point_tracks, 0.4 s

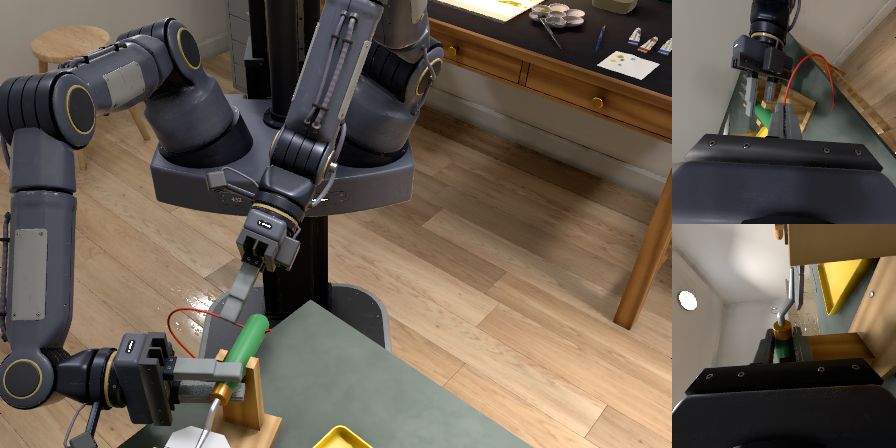R -117 180 775, 100 2 -2, -1 78 63, 26. L -129 109 843, -38 89 -24, -7 23 97, 2. Base. Camera 752, 1 -78 -63
0: (126.7, 378.1, 0.777)
1: (229.8, 368.2, 0.760)
2: (233.4, 393.6, 0.789)
10: (269.5, 224.4, 0.872)
11: (231.0, 312.1, 0.853)
12: (229.6, 310.2, 0.832)
base: (0.000, 0.000, 0.000)

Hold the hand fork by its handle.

0: (125.8, 378.2, 0.778)
1: (229.4, 372.0, 0.765)
2: (232.0, 390.4, 0.786)
10: (263.4, 225.2, 0.876)
11: (237.2, 316.7, 0.852)
12: (234.0, 314.0, 0.833)
